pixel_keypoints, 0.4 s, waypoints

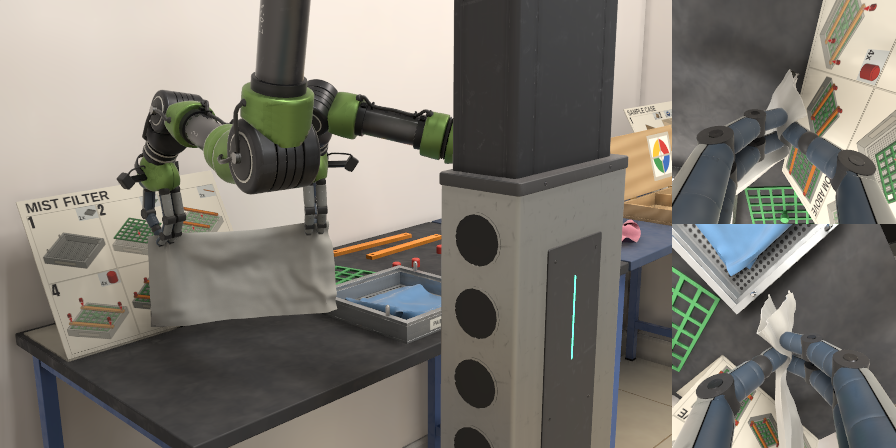R -41 3 1510, 3 97 24, 16 23 -96, 0, tips 0 -5 145, 12 5 146, -12 7 147. L -312 22 1468, 4 97 22, -74 -12 66, 0, tips 0 7 145, 12 -6 146, -12 -5 146. Base. Camera 559, -3 -97 -24

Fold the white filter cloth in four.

R479448474481543475482547475t500524485i500481491m500480490 L322462479324560480331563480t500477486i500518490m500518490 B500500500
